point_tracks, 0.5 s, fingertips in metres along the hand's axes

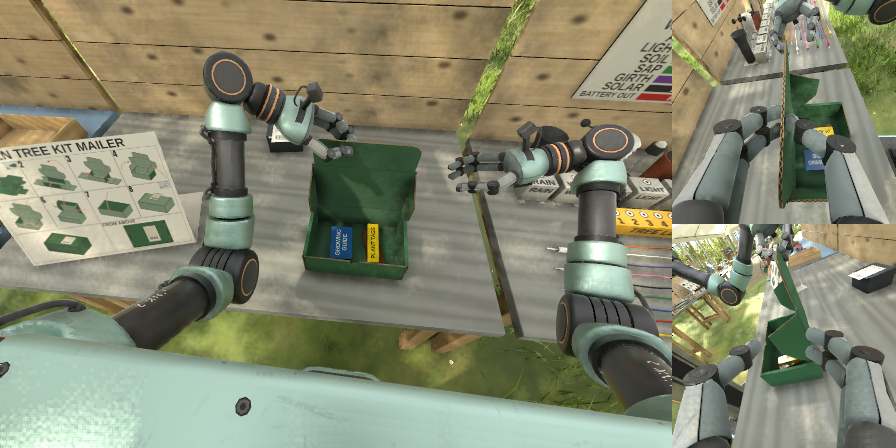R 257 -95 549, -95 17 28, 11 -63 77, 49, tips 0 -34 145, 12 32 146, -12 32 146. L 22 -156 532, 82 28 50, -11 93 -35, 0, tips 0 8 145, 12 -8 146, -12 -5 146. Base. Head 7 56. Camera 660, 0 -55 -83
0: (525.4, 163.9, 0.516)
1: (463.3, 185.8, 0.523)
2: (455.1, 169.3, 0.576)
3 thumb: (0.000, -0.034, 0.145)
4 index: (0.012, 0.032, 0.146)
5 middle: (-0.012, 0.032, 0.146)
10: (291.9, 116.4, 0.472)
11: (345.3, 149.5, 0.529)
12: (346.3, 141.2, 0.536)
13 thumb: (0.000, 0.008, 0.145)
14 index: (0.012, -0.008, 0.146)
15 middle: (-0.012, -0.005, 0.146)
base: (0.000, 0.000, 0.000)
head: (0.120, 0.980)

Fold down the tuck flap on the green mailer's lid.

0: (525.5, 163.9, 0.516)
1: (463.4, 186.0, 0.522)
2: (455.2, 169.4, 0.576)
5 middle: (-0.012, 0.033, 0.147)
10: (287.4, 146.7, 0.462)
11: (343.8, 164.2, 0.526)
12: (344.8, 154.1, 0.525)
13 thumb: (0.000, -0.012, 0.134)
14 index: (0.012, 0.007, 0.139)
15 middle: (-0.012, 0.011, 0.138)
head: (0.118, 0.980)
